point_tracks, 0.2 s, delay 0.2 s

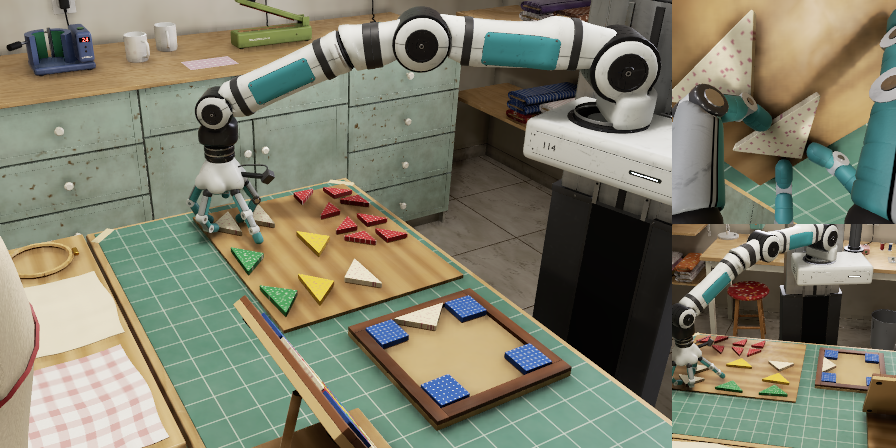R -231 1 1516, -1 89 46, -91 18 -37, 47, tips 0 -31 132, 113 -36 129, 18 25 133, -18 25 133, -112 -36 129. Base. Camera 727, 1 -88 -47
0: (219.9, 170.3, 1.460)
1: (239.2, 220.5, 1.528)
2: (208.0, 226.4, 1.503)
3: (0.000, -0.031, 0.132)
4: (0.113, -0.036, 0.129)
5: (0.018, 0.025, 0.133)
6: (-0.018, 0.025, 0.133)
7: (-0.112, -0.036, 0.129)
base: (0.000, 0.000, 0.000)

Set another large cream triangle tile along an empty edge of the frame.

0: (219.7, 170.8, 1.459)
1: (238.4, 221.2, 1.527)
2: (208.4, 226.9, 1.503)
3: (0.000, -0.030, 0.132)
4: (0.113, -0.037, 0.130)
5: (0.016, 0.023, 0.133)
6: (-0.017, 0.023, 0.133)
7: (-0.113, -0.036, 0.130)
